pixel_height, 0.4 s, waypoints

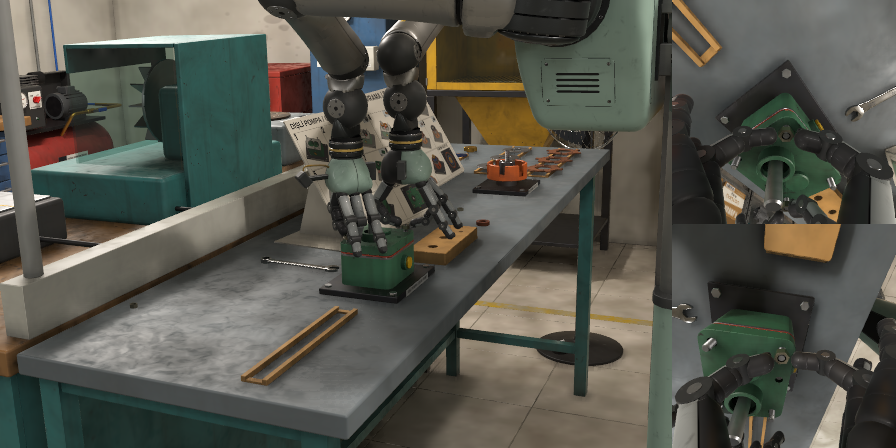R 114 414 1563, 0 100 1, 97 0 -23, 15, tips 0 -18 129, 23 91 138, 0 14 130, -23 82 144. L 6 414 1503, -1 100 0, -40 -1 92, 15, tips 0 19 129, 23 -89 139, 0 -14 130, -23 -92 138. Base. Camera 511, -1 25 97, 100 4 0

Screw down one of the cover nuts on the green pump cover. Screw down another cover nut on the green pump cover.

R406226097500486500496t500504500i500511492m500499500r500521484 L348237097500486500495t500496500i500487491m500502500r500490491 B500500500
